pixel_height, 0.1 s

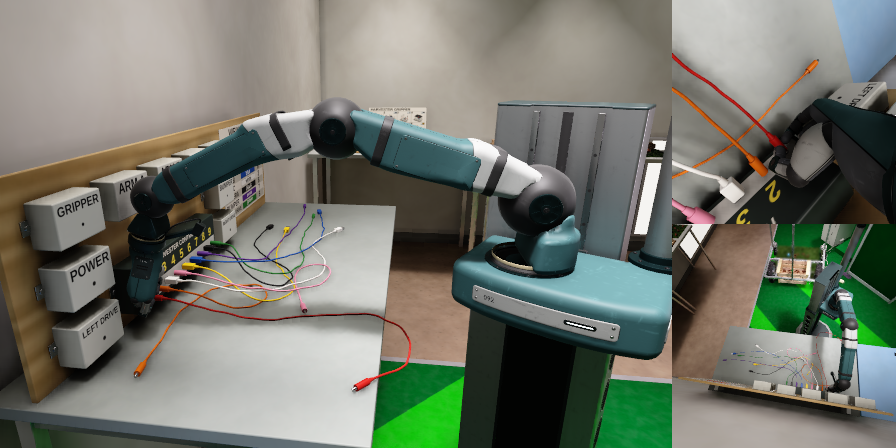R -382 430 843, -24 74 63, -14 62 -77, 2, tips 19 33 108, 19 55 107, 7 46 62. Base. Camera 491, 0 31 95, 100 1 0

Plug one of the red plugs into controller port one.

R148297062499501498498t500520487i504484489m500500500 B500500500
